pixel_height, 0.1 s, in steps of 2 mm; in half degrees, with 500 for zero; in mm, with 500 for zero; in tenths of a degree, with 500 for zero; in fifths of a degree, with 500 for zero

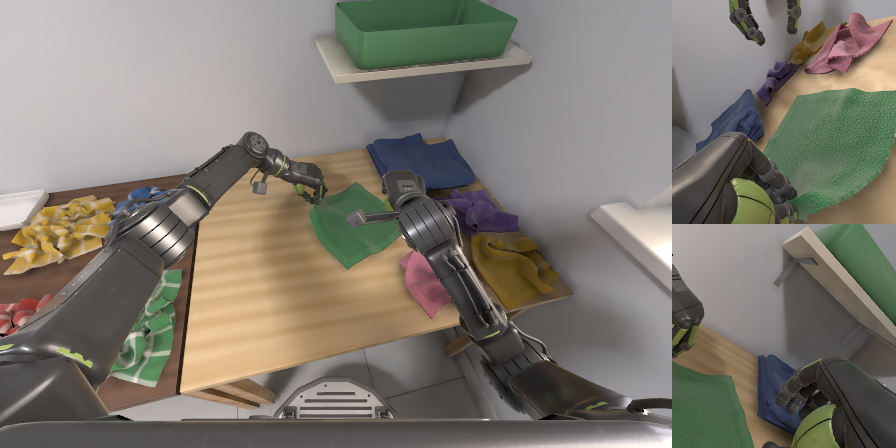R 120 442 412, 2 91 41, 0 -41 91, 36, tips 15 21 124, 21 72 125, 4 73 125, -12 73 122, -28 75 109. L -59 546 511, 17 98 6, -98 18 -6, 1, tips 12 -36 125, 18 -53 126, 3 -52 126, -13 -47 122, -27 -49 109. Base. Head 0 52. Camera 1393, 0 79 62, 100 0 0

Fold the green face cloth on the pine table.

R377211463490508498499t500499500m500500500r500500500l500500500 L314200423500500500499t507467485i501519492m502511494r500499500l500499500 B500500500
